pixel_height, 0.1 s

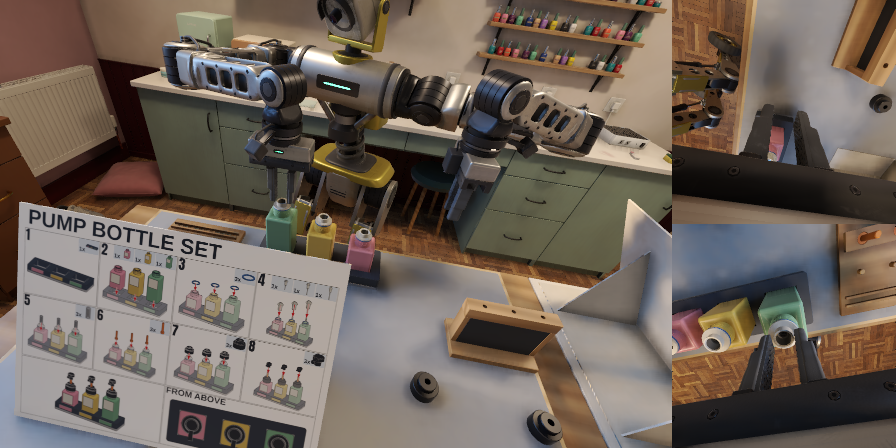R -71 345 516, 0 100 0, -99 0 14, 23. L 259 310 471, 0 100 0, -14 0 -99, 23. Base. Camera 533, 7 62 78, 99 -11 0

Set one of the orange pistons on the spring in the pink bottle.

R279187202500501500500 L442209220 B500500500
